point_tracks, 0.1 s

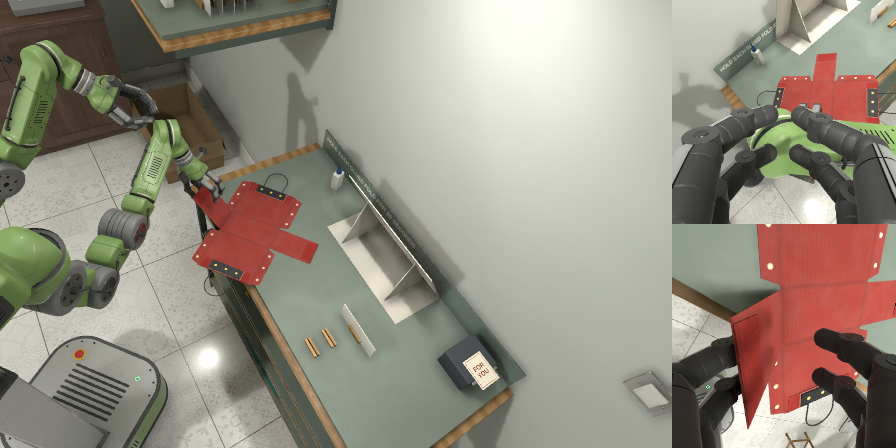R -416 -95 1443, 29 66 69, 90 5 -44, 48, tips 18 -32 147, 18 32 146, -18 32 146, -18 -32 147. L -504 -290 1179, 68 35 65, -18 93 -31, 9, tips 18 13 146, 18 -13 147, -18 -13 146, -18 13 147. Base. Camera 2108, 15 -57 -81
0: (189.6, 166.8, 1.360)
1: (200.7, 194.0, 1.457)
2: (216.6, 194.5, 1.428)
3: (0.018, -0.032, 0.147)
4: (0.018, 0.032, 0.146)
5: (-0.018, 0.032, 0.146)
6: (-0.018, -0.032, 0.147)
10: (102.0, 91.2, 1.101)
11: (145.9, 120.0, 1.175)
12: (149.3, 110.7, 1.184)
13: (0.018, 0.013, 0.146)
14: (0.018, -0.013, 0.147)
15: (-0.018, -0.013, 0.146)
16: (-0.018, 0.013, 0.147)
base: (0.000, 0.000, 0.000)

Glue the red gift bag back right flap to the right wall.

0: (203.9, 172.2, 1.357)
1: (207.9, 197.2, 1.458)
2: (225.5, 200.4, 1.437)
5: (-0.018, 0.033, 0.146)
10: (102.1, 91.3, 1.101)
11: (146.0, 120.1, 1.175)
12: (149.4, 110.7, 1.184)
15: (-0.018, -0.013, 0.147)
